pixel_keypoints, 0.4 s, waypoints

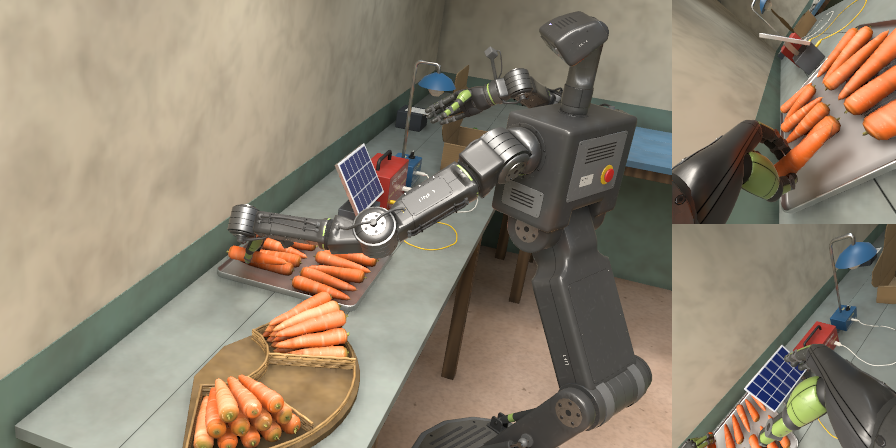R 272 -298 2025, -86 50 -11, -23 -19 95, 96, tips 15 -12 123, 21 106 124, 4 106 125, -13 107 122, -28 104 102. L -209 73 1869, -26 70 66, -28 60 -75, 25, tips 15 -27 124, 23 -66 125, 7 -67 125, -10 -40 60, -21 -40 54. Base. Camera 915, 9 -91 -41

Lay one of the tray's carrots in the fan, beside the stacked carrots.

R637301500608335500592332500 L427465485417526486418514480t501487497i499507498m500507498r499498496l500498497 B500500500
